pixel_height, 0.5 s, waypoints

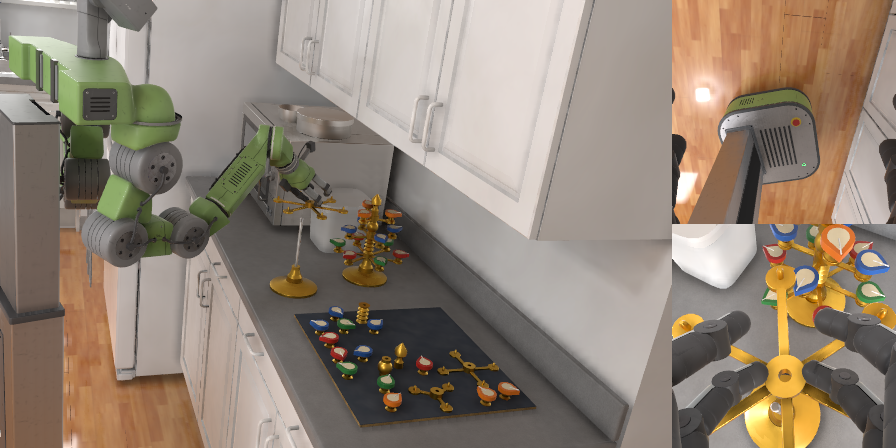R 23 624 1894, 49 66 57, 76 0 -65, 38, tips 18 -27 146, 18 26 146, -18 19 145, -18 -19 145. L -681 858 2137, 0 100 0, 92 0 39, 126, tips 18 74 147, 18 -74 147, -18 -74 147, -18 74 147. Base. Camera 893, 4 35 94, 99 -13 0

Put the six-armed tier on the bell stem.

R312197260500500500501t500500500i500500500m500484494r500516494 L075214035500500500500 B500500500
